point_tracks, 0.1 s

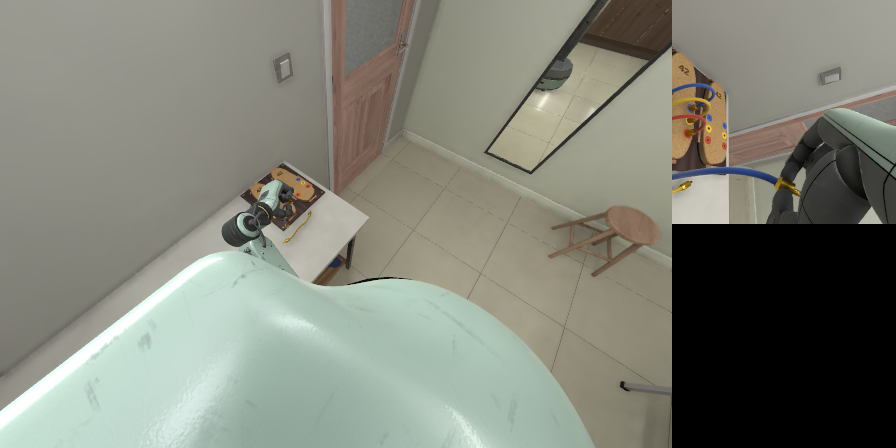R -156 -73 777, 50 10 86, -23 -94 24, 2, tips 22 40 128, 24 68 131, 8 54 76, -14 52 67. Base. Head 43 60. Camera 1721, 0 -50 -87
0: (263.1, 194.7, 0.674)
1: (290.7, 204.9, 0.774)
2: (289.5, 198.9, 0.779)
3: (0.022, 0.040, 0.128)
4: (0.024, 0.068, 0.131)
5: (0.008, 0.054, 0.076)
6: (-0.014, 0.052, 0.067)
base: (0.000, 0.000, 0.000)
head: (0.743, 1.049)

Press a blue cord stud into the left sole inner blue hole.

0: (263.2, 194.7, 0.674)
1: (290.7, 204.6, 0.774)
2: (289.6, 199.2, 0.779)
3: (0.023, 0.046, 0.126)
4: (0.025, 0.062, 0.127)
base: (0.000, 0.000, 0.073)
